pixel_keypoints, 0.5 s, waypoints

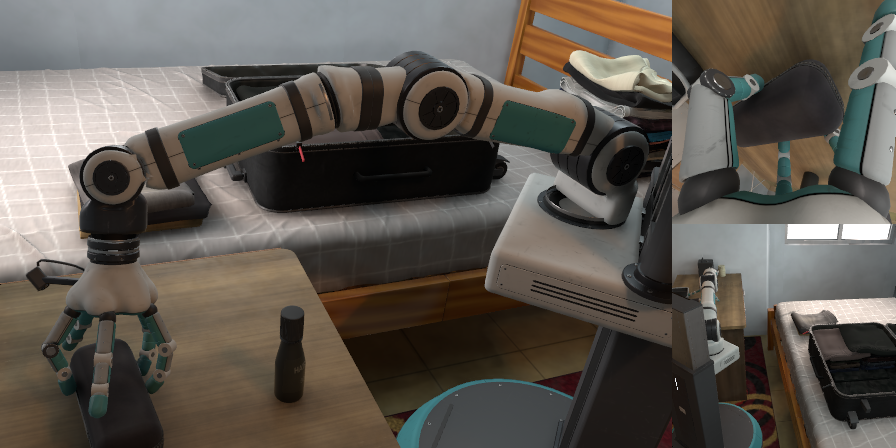R -278 191 782, -6 99 14, 87 -2 50, 84, tips 0 -49 147, 111 -36 131, 30 42 147, -29 40 147, -110 -36 132. Camera 1354, 7 -86 -50

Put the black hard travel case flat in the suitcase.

R278575494242724502311710488t500535486i492503506m481473489r519474490l507502506
